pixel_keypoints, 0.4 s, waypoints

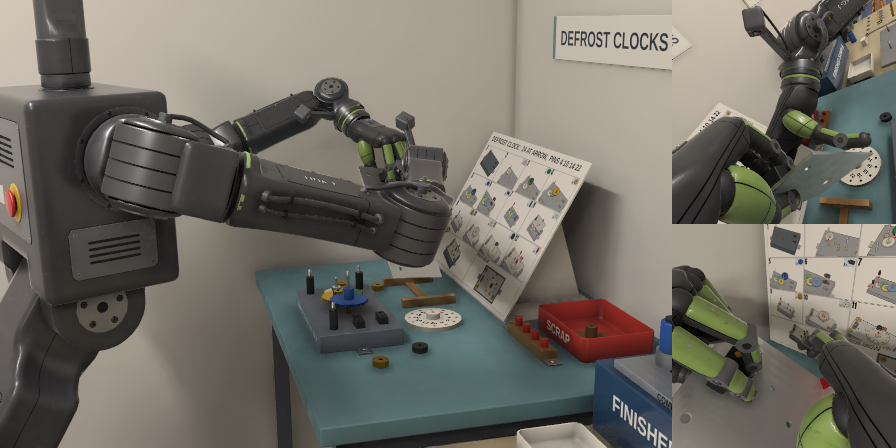R 108 -19 1527, -56 42 71, 79 1 61, 96, tips 15 -36 106, 21 130 107, 4 130 108, -13 131 104, -31 125 83. L 97 -69 1534, 25 97 -2, -64 18 75, 0, tips 14 -37 123, 23 -53 124, 3 -49 120, -11 -43 56, -22 -42 51. Base. Camera 514, -3 -97 -24

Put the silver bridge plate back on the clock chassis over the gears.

R598436501531483498577483500t500504505i500495505m500495505r500495504l502496505 L535346500548443500556439500t499482493i499505498m502508496r500500500l501501500 B500500500
